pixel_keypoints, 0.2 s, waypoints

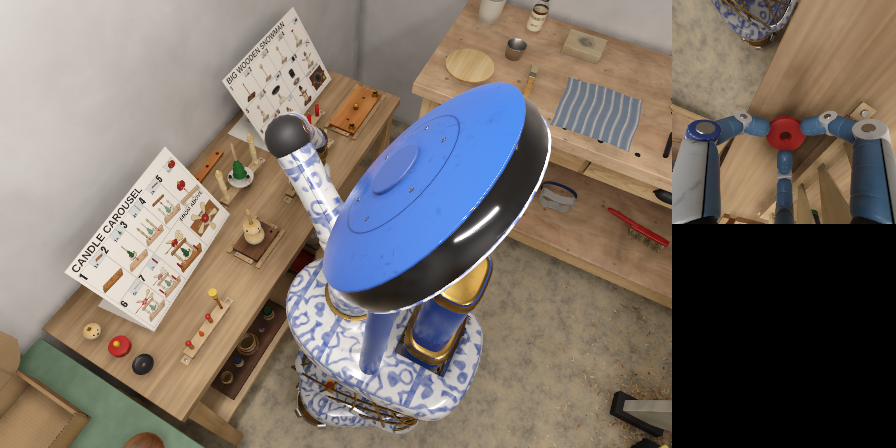R -61 -105 1528, -1 51 86, -87 -42 25, 38, tips 0 -26 134, 24 14 133, -23 14 133. Base. Camera 1281, 0 -51 -86

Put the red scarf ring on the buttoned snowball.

R475423470483461474471453471t500512494i486491491m514492491 B500500500
